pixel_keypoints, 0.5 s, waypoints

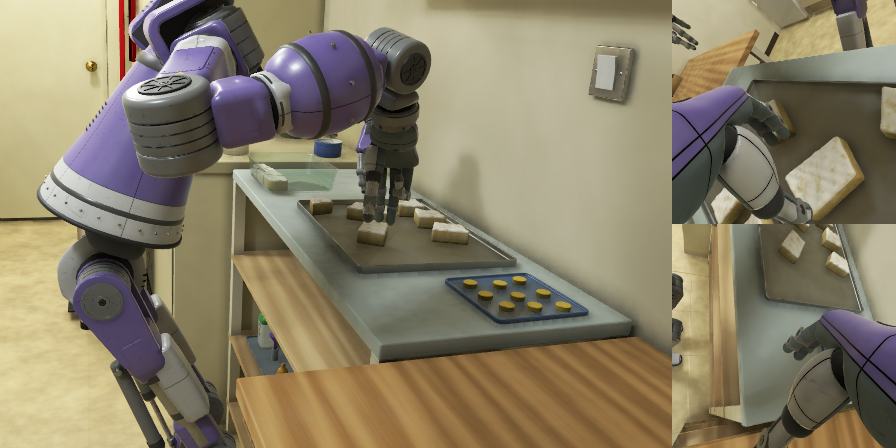R 58 -13 970, -14 99 4, 25 0 97, 96, tips 15 -12 123, 23 106 124, 6 106 125, -10 40 66. L 81 -92 1541, 13 97 22, 29 -25 92, 71, tips 15 -4 124, 24 -89 126, 6 -90 126, -10 -40 66. Base. Camera 441, 7 -95 -29

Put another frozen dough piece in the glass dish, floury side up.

R552358500t500500500i499500500m500500500r500500500 L527395511538467508529480513t500500500i500500500m500500500r500500500 B500500500
